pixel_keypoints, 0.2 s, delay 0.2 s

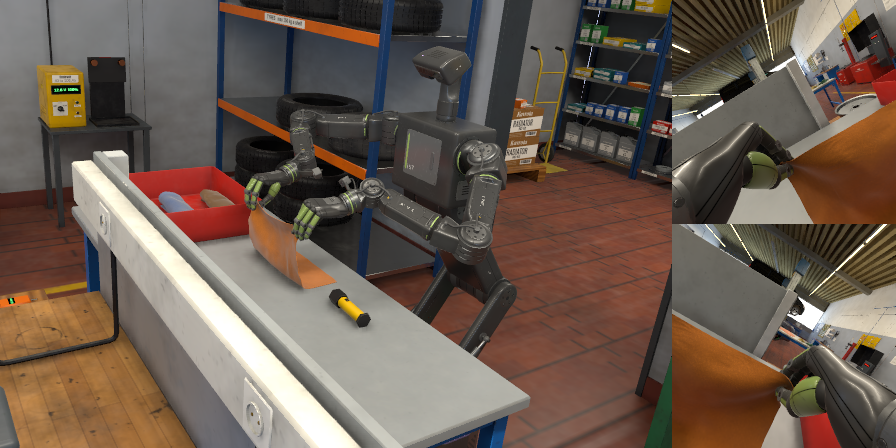R -236 -50 1956, -42 90 -12, -66 -40 -63, 0, tips 16 45 122, 22 56 125, 4 55 123, -12 52 122, -28 54 109. L -98 21 1753, -60 78 16, 68 39 63, 0, tips 15 -43 124, 23 -53 126, 3 -50 125, -12 -47 122, -28 -49 109. Base. Camera 1670, 8 -93 -36

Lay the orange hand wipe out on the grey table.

R431433499415488498410483498t502520490i498486494m500497498r500501500 L482472499457527498451522498t503471486i497518492m502508496r500500500l500500500 B500500500
